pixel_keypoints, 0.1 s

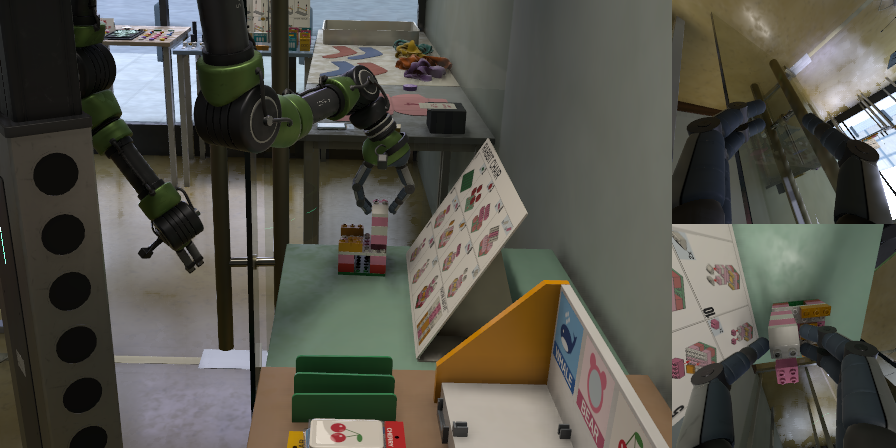R 88 -36 1515, -7 92 39, -100 -8 3, 32, tips 0 -24 144, 12 25 146, -12 25 146. L -337 69 1720, 7 49 87, -66 -63 41, 41, tips 0 29 145, 12 -28 147, -12 -28 147. Base. Camera 1436, 2 -93 -37

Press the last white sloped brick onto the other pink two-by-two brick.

R555359485565451485534446487t500499500i500502500m500502500 L335505500340530501358560499t500500500i500499500m500499500 B500500500
